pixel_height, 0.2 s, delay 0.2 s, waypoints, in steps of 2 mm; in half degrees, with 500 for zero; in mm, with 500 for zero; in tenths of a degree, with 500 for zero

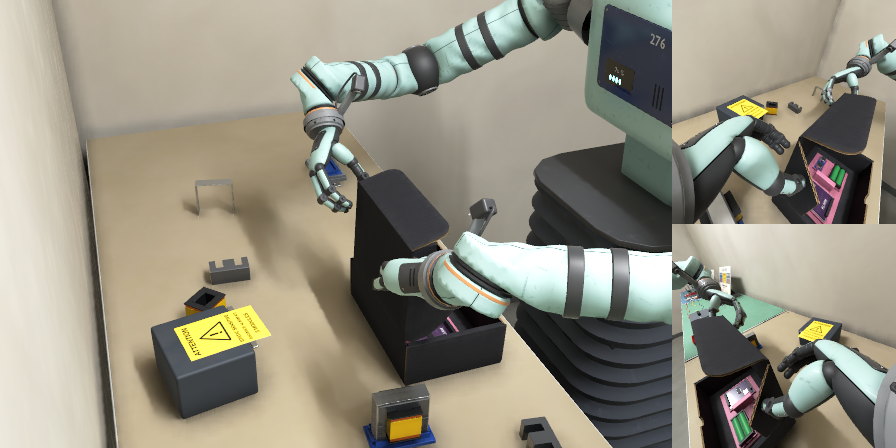R 26 559 1008, 66 63 -42, -64 18 -75, 39, tips 12 14 105, 18 65 105, 4 65 105. L 99 558 786, 27 62 73, 96 -17 -21, 39, tips 11 -14 104, 17 -65 105, 4 -65 105. Base. Camera 1542, 0 52 86, 100 1 0

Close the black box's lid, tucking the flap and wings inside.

R359196492499501501501t501500500i499501500m500500500 L413271492500500500499t501500500i501499500m500500500 B500500500
